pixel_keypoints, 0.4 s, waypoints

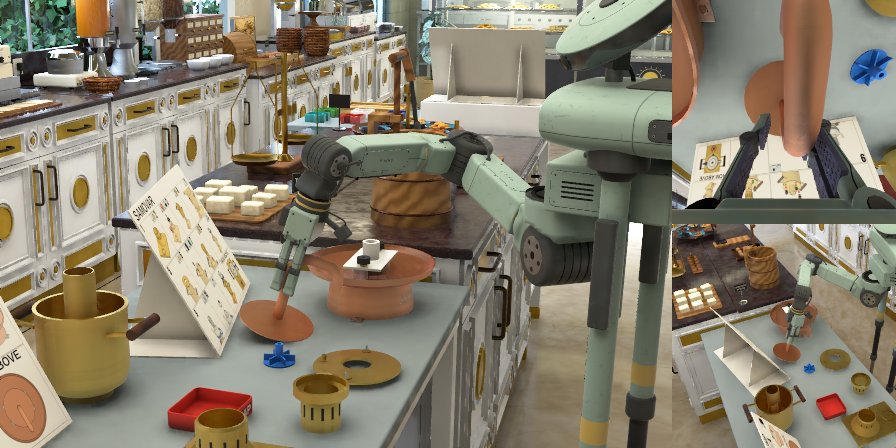R -89 104 1861, -29 90 32, -29 23 -93, 34. Base. Camera 668, 0 -97 -25

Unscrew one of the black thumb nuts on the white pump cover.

R480449489467530493455545485 B500500500
